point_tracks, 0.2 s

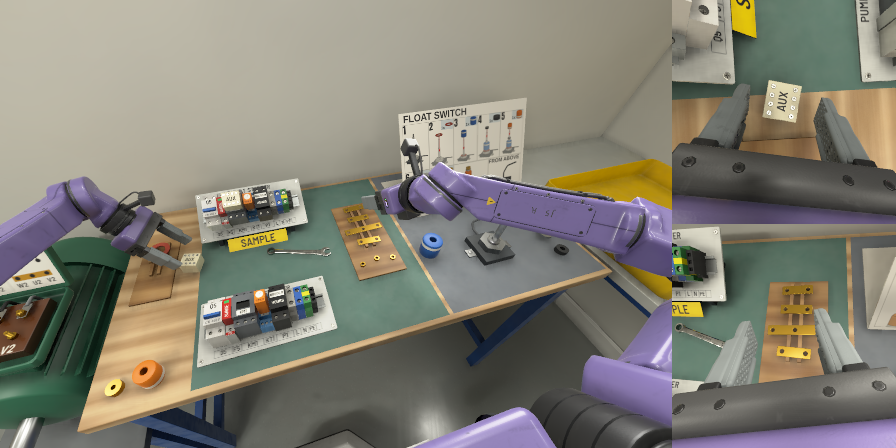R 100 -60 619, -35 -4 94, 89 -33 32, 58. L -379 66 649, 57 54 62, 6 72 -69, 65. Base. Camera 584, 0 -69 -72
0: (410.1, 194.0, 0.507)
1: (363.9, 202.1, 0.607)
2: (392.1, 191.9, 0.632)
10: (126.2, 223.5, 0.575)
11: (172.0, 264.9, 0.620)
12: (184.2, 236.9, 0.679)
base: (0.000, 0.000, 0.000)

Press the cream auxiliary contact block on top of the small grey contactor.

0: (409.9, 194.0, 0.508)
1: (363.8, 202.2, 0.607)
2: (391.9, 192.0, 0.632)
10: (126.2, 223.8, 0.576)
11: (172.2, 264.9, 0.621)
12: (184.2, 237.0, 0.679)
